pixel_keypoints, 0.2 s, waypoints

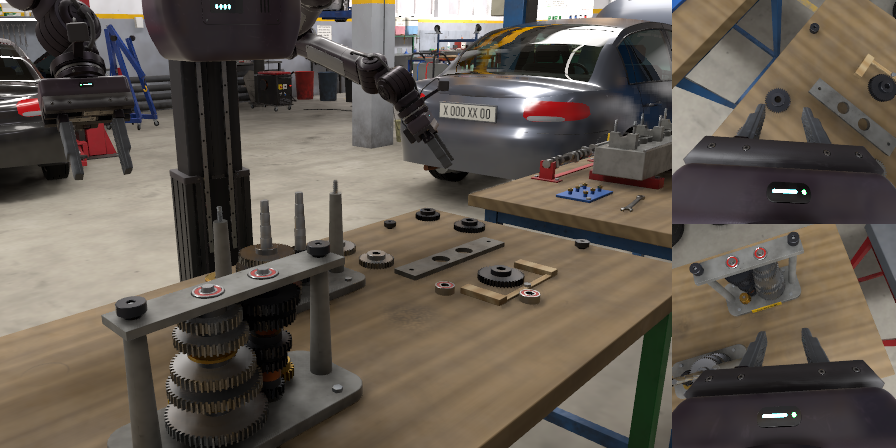R -304 -75 806, 31 92 -23, -85 16 -50, 50. L 256 -148 1428, 58 81 10, -23 28 -93, 53. Base. Camera 439, -1 -96 -29

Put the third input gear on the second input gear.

R248292500 L585337533613403534614396533 B500500500
